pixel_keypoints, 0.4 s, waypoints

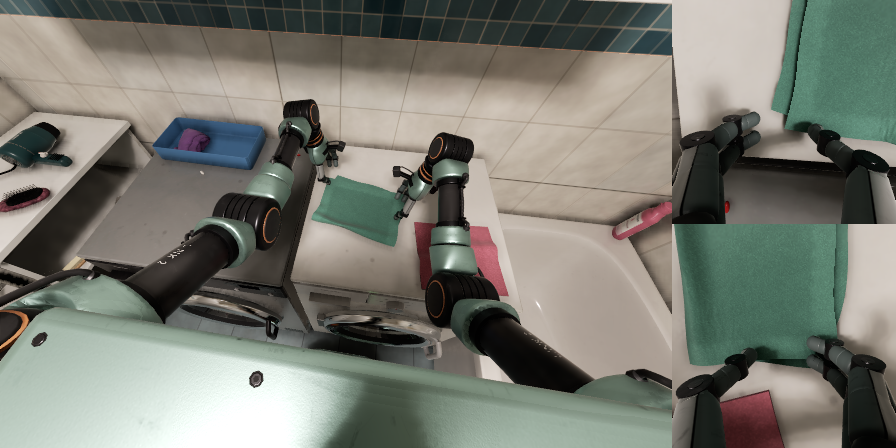R 193 -56 743, -25 45 86, 29 -81 51, 55, tips 0 -39 146, 12 33 147, -12 33 147. L -20 -172 811, 28 41 87, -21 91 -36, 52, tips 0 35 146, 12 -34 146, -12 -34 146. Base. Head 9 57. Camera 1482, 0 -54 -84

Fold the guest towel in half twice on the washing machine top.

R581430508560480510564455504t500506500i500497499m500497499 L482385497490440490496411500t500500500i500500500m500499500 B500500500 E499500
